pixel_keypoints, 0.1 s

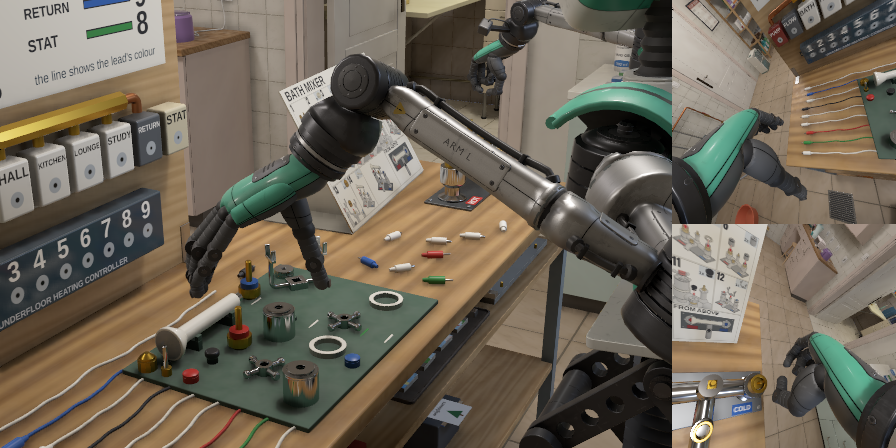R 329 -280 1986, 1 93 36, -52 -31 80, 6, tips 18 32 107, 18 63 108, 6 44 74, -10 40 66, -21 39 59. L -73 53 896, 0 93 37, 100 1 -1, 96, tips 15 12 123, 21 -106 124, 4 -106 125, -13 -107 122, -28 -104 102. Base. Camera 648, 0 -93 -36

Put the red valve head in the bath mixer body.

R651221499653306498643302500t500500500i500500500m500500500r500500499l500500500 L422406500 B500500500
